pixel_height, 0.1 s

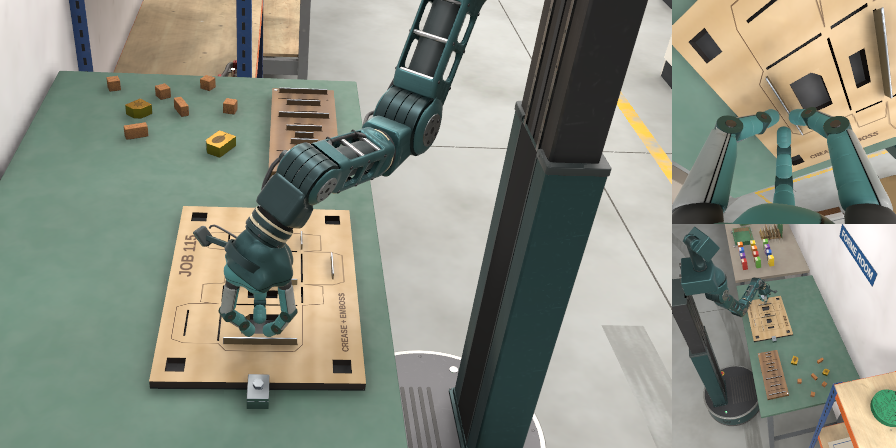R -61 792 836, 0 100 0, 84 -1 54, 14, tips 0 -16 153, 14 8 152, -13 8 152. Base. Camera 853, 4 59 81, 100 -6 0

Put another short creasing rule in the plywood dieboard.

R258310074500503500503t500499500i501501500m498501500 B500500500
